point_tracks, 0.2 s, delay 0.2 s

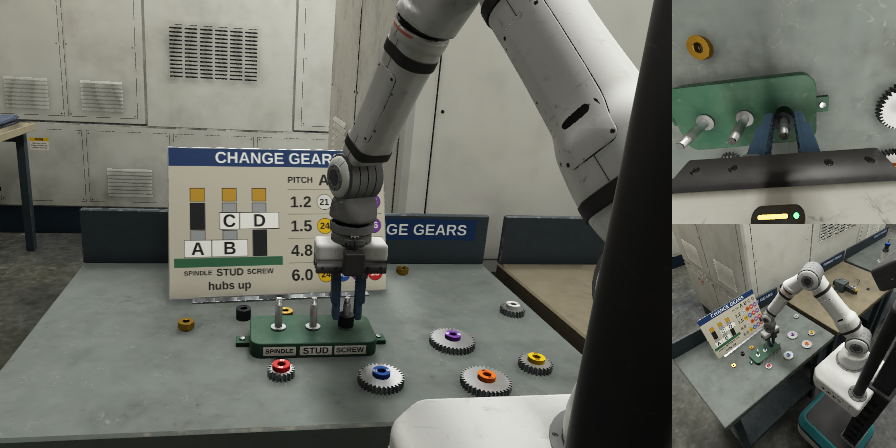R 17 141 918, -5 96 27, 99 2 14, 25. Base. Camera 1306, 6 -96 -28
0: (350.0, 239.7, 0.885)
1: (332.0, 310.0, 0.915)
2: (359.1, 309.8, 0.921)
base: (0.000, 0.000, 0.000)

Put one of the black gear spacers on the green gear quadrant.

0: (350.0, 239.8, 0.885)
1: (326.1, 310.1, 0.914)
2: (364.8, 309.9, 0.922)
